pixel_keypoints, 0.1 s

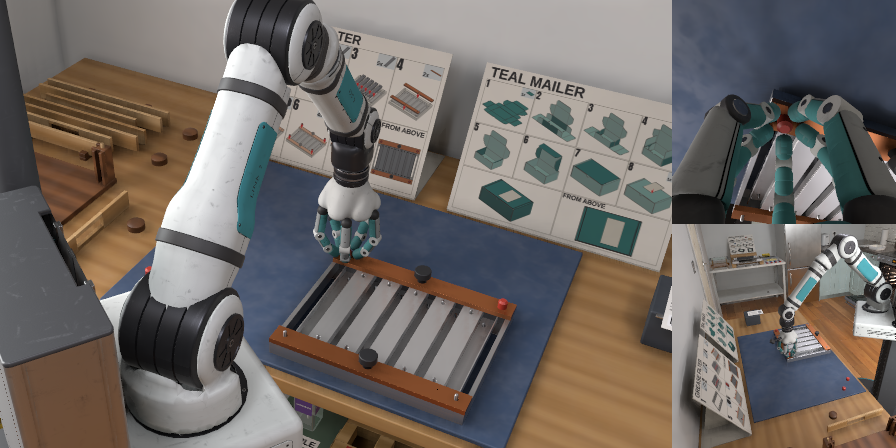R 19 44 1585, -4 81 59, 50 53 -69, 23, tips 0 -20 147, 19 -6 146, 12 16 146, -11 16 146, -18 -6 146. Base. Camera 1833, 4 -80 -59

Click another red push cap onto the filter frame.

R513452500503524501517546499t500499500i501499501m501502500r499502501l498499501 B500500500
